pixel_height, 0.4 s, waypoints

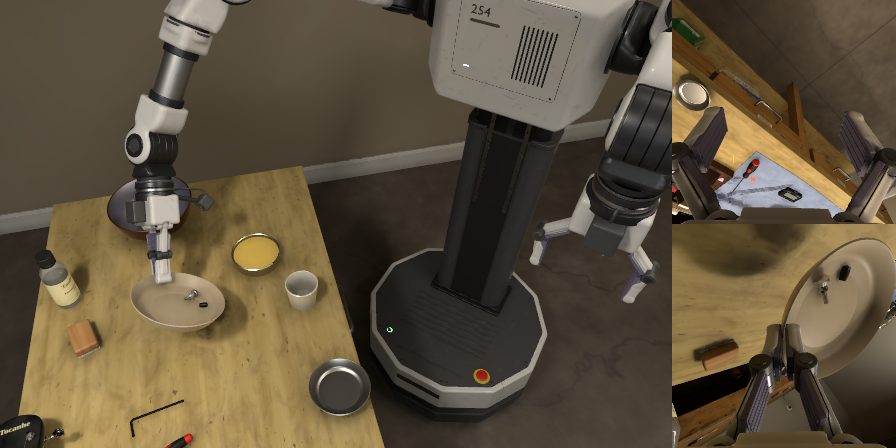R -304 745 590, 6 71 -70, 69 -53 -49, 2. L 292 532 415, 0 100 0, 85 0 -53, 96. Camera 850, -1 73 69, 100 1 0

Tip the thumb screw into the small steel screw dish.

R163272102498499498498 L580276317500500500500
